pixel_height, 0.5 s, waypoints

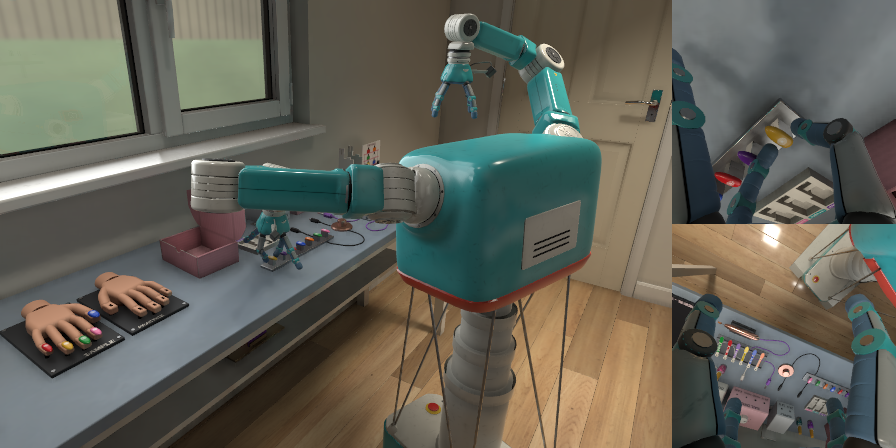R 328 188 1310, 0 100 0, -82 0 -57, 126, tips 0 -73 123, 72 0 123, 0 72 123, -72 0 123. L -166 526 1081, -11 99 8, -59 0 -81, 21, tips 0 17 123, 95 0 110, 0 -17 123, -92 0 112. Base. Camera 560, 0 37 93, 100 0 0

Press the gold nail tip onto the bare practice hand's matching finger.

L270255034t500500500i501500499m500500500r496500497
